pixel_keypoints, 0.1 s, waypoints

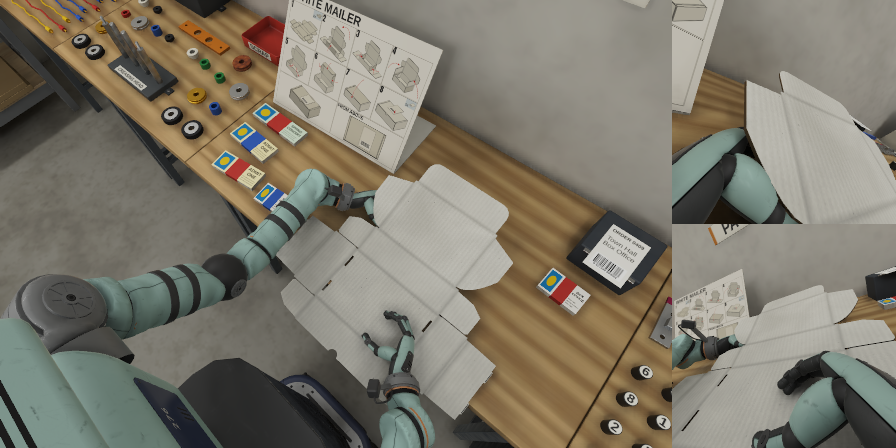R 85 207 802, -57 -37 73, 75 -61 27, 48, tips 12 9 104, 18 69 105, 8 70 104. L 136 -4 905, 62 77 -16, -76 54 -35, 43, tips 12 -11 104, 18 -67 105, 4 -68 106. Base. Camera 1678, -8 -47 -88

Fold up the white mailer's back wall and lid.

R584705513527670505553634514t500500500i500500500m494500502 L524437483546509483566486483t501501501i500500500m500500500 B500500500
